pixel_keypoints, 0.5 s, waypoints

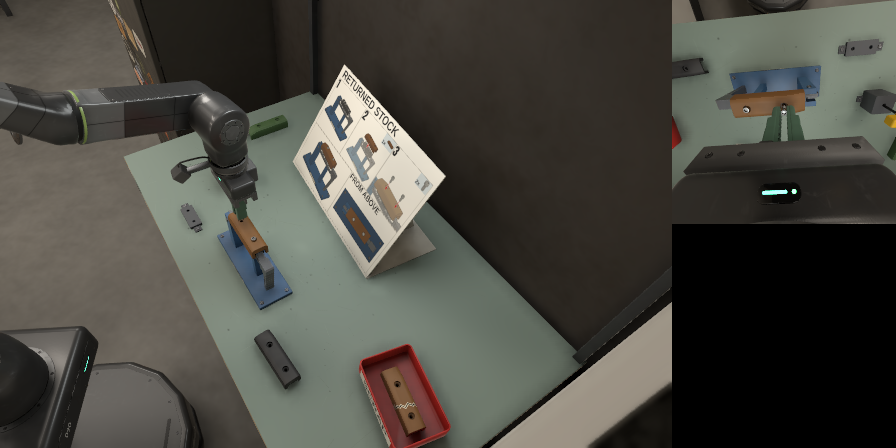R -196 -27 907, -3 63 78, -54 -66 51, 8. Base. Camera 865, 2 -63 -78

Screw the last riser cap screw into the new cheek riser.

R395422510406489512402479507 B500500500
